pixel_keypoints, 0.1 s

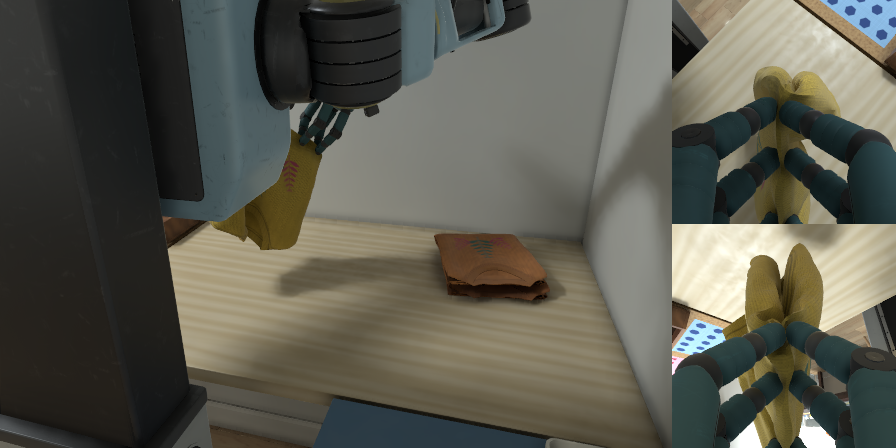R -47 -157 925, -50 86 9, 40 32 -86, 0, tips 18 -6 131, 19 9 132, -19 9 133, -19 -8 131. L -129 -199 871, -50 86 9, -41 -32 85, 0, tips 17 4 130, 19 -10 132, -19 -9 132, -19 7 131. Base. Camera 465, -2 -93 -38

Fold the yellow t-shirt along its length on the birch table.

R509287502477370512479373512t500531478i500456462m500456462r500539467 L460242508428330519431334519t501472480i500545463m500542465r500460467 B500500500
